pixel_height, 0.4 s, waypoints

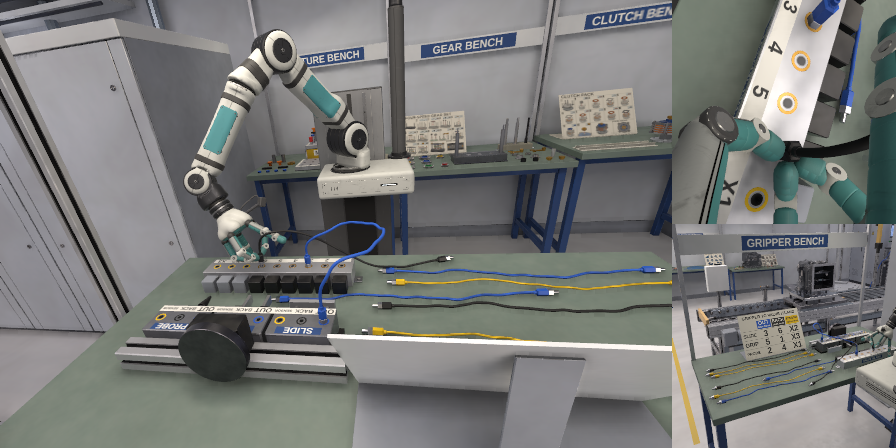R -254 399 722, 51 83 -23, -59 14 -79, 7, tips 0 -13 134, 99 -32 140, 9 12 135, -3 6 129, -100 -33 140. Base. Camera 473, -4 41 91, 99 11 0

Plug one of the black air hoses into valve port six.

R260261062506498527523t500488499i513496489m506507497r488514504l492498494 B500500500
